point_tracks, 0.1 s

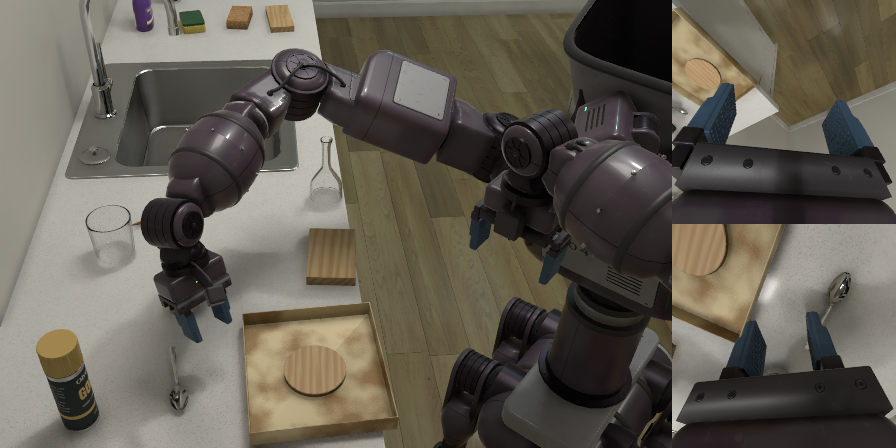R -197 150 1114, 20 87 44, -72 44 -54, 45. L 238 38 976, -2 78 63, 77 41 -49, 94. Camera 929, 2 -78 -63
0: (182.7, 254.3, 1.060)
1: (222.8, 310.7, 1.131)
2: (188.1, 332.6, 1.096)
10: (530.0, 178.5, 0.900)
11: (552.2, 270.7, 0.948)
12: (476.5, 233.6, 1.003)

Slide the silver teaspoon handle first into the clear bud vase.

0: (173.1, 282.3, 1.051)
1: (211.9, 345.7, 1.107)
2: (170.7, 361.5, 1.082)
10: (530.2, 178.1, 0.900)
11: (552.5, 270.3, 0.948)
12: (476.7, 233.3, 1.003)
